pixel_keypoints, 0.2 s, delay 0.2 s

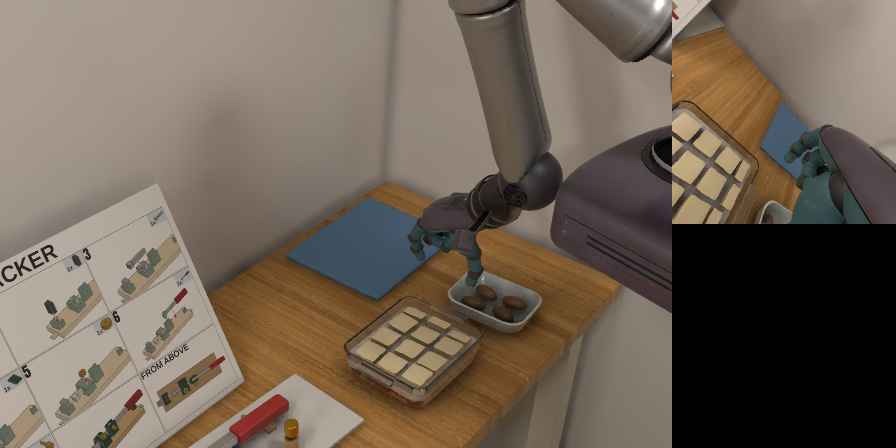R 152 58 1359, 8 71 69, -78 -39 49, 47, tips 15 5 123, 15 89 124, 6 43 74, -10 40 66, -21 39 59. Camera 935, 3 -83 -55

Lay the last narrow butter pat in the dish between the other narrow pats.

done
